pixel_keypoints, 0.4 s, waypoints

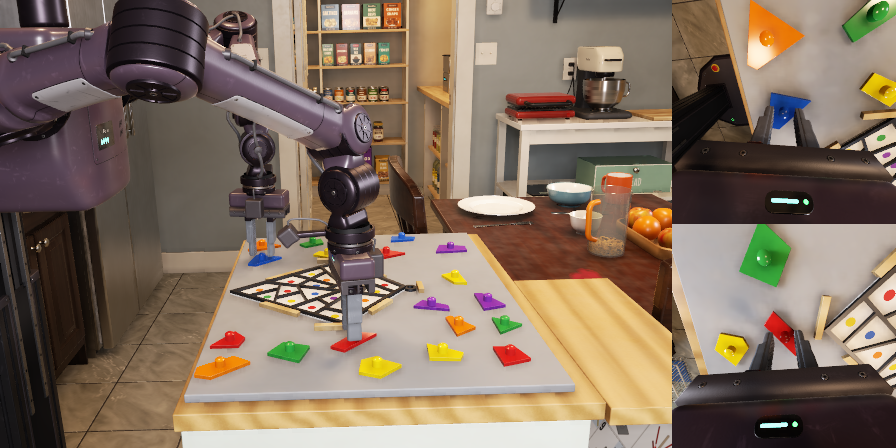R 23 149 926, 3 96 28, -17 -27 95, 27. L -149 51 1281, 2 96 28, 98 3 -17, 26. Base. Camera 443, -2 -96 -28

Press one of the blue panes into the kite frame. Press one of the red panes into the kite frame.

R512548505 L423460503437546503415545503 B500500500
